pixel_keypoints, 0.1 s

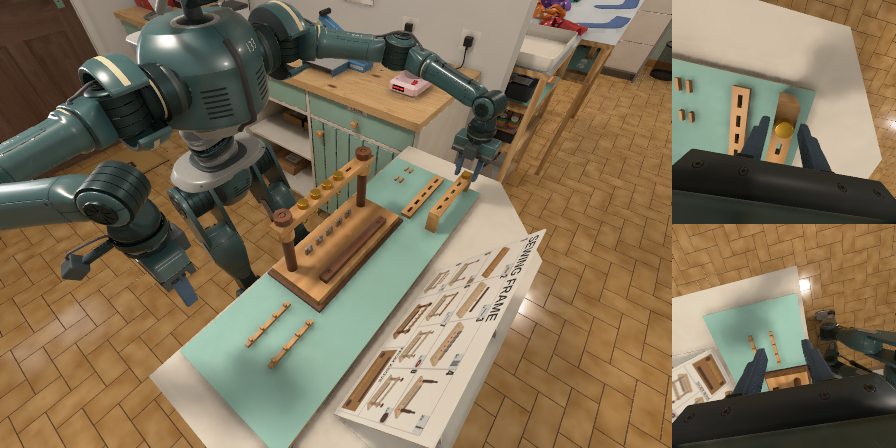R -257 105 546, 2 68 74, -78 -45 43, 48. L 375 -145 957, 2 68 74, 77 46 -44, 40. Base. Camera 712, -2 -68 -74

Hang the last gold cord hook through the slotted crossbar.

R312525500 L641369499632426508625422490
